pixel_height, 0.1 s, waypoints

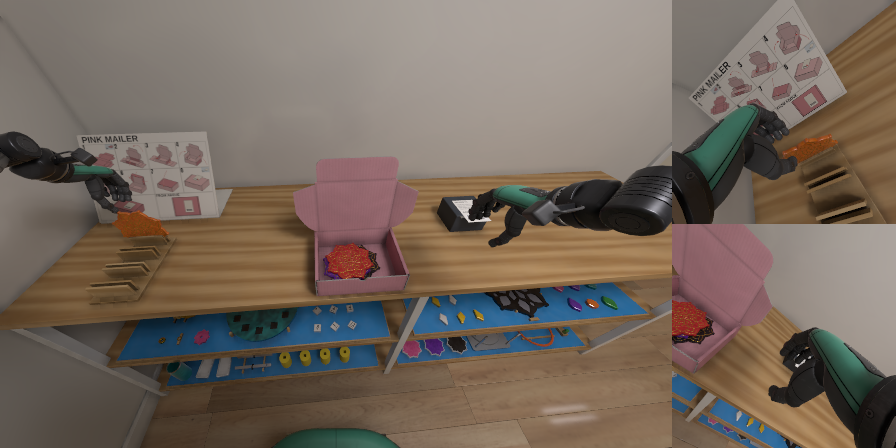R 312 320 344, -4 98 20, -18 -20 96, 52, tips 15 13 124, 21 80 125, 4 81 125, -13 81 122, -27 83 109. L -592 366 495, 0 100 0, 11 0 -99, 36, tips 15 -21 124, 21 -72 125, 4 -72 126, -12 -73 122, -28 -75 109. Base. Head 0 37. Camera 545, 0 67 74, 100 0 0

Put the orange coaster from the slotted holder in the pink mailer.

R484227225t501501500m500500500l500499500 L121204172500501500493t500495500i500505500m500506500r500505500l500505500 B500500500 E500500
